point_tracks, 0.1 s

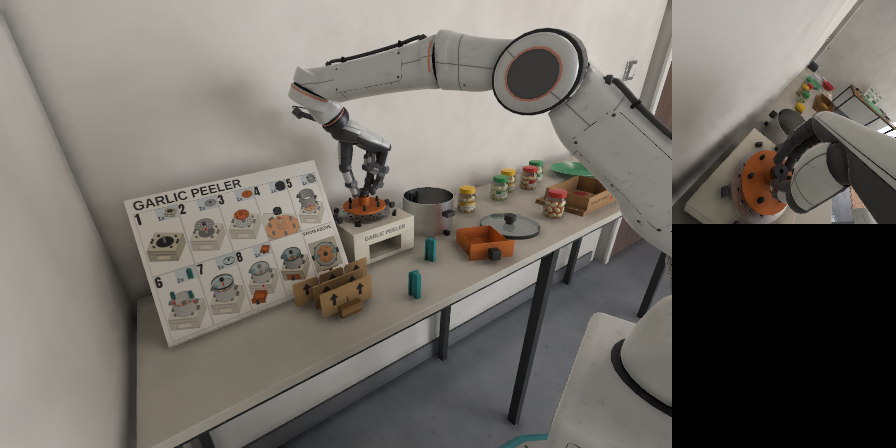R 71 -95 871, 8 90 42, 84 -29 46, 24, tips 21 44 176, 34 89 178, 8 89 178, -15 61 79, -31 59 72. Base. Camera 463, -8 -90 -42
0: (359.5, 141.7, 0.820)
1: (355.2, 189.2, 0.860)
2: (368.4, 185.2, 0.881)
3: (0.021, 0.044, 0.176)
4: (0.034, 0.089, 0.178)
5: (0.008, 0.089, 0.178)
6: (-0.015, 0.061, 0.079)
7: (-0.031, 0.059, 0.072)
base: (0.000, 0.000, 0.000)

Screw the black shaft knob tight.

0: (360.0, 141.7, 0.819)
1: (356.3, 190.1, 0.852)
2: (367.7, 184.5, 0.887)
3: (0.021, 0.039, 0.176)
4: (0.034, 0.095, 0.178)
5: (0.008, 0.094, 0.178)
6: (-0.015, 0.060, 0.081)
7: (-0.031, 0.058, 0.074)
